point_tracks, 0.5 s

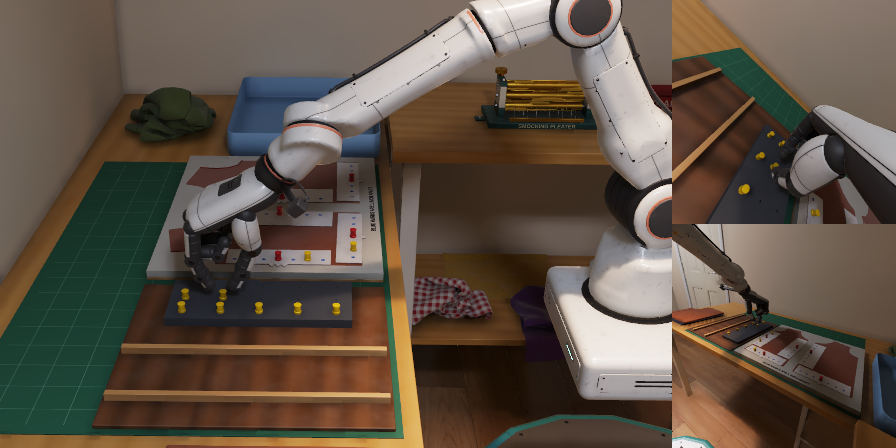R -180 88 1420, -5 82 56, -100 -5 -2, 6, tips 22 47 176, 22 86 178, 9 62 105, -14 57 93, -30 55 85. Base. Camera 785, 1 -89 -46
0: (218.8, 215.5, 1.352)
1: (228.6, 279.1, 1.420)
2: (212.2, 278.3, 1.420)
3: (0.022, 0.047, 0.176)
4: (0.022, 0.086, 0.178)
5: (0.009, 0.062, 0.105)
6: (-0.014, 0.057, 0.093)
7: (-0.030, 0.055, 0.085)
base: (0.000, 0.000, 0.000)

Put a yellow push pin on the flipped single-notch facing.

0: (219.1, 218.1, 1.357)
1: (228.8, 281.5, 1.425)
2: (212.5, 280.7, 1.424)
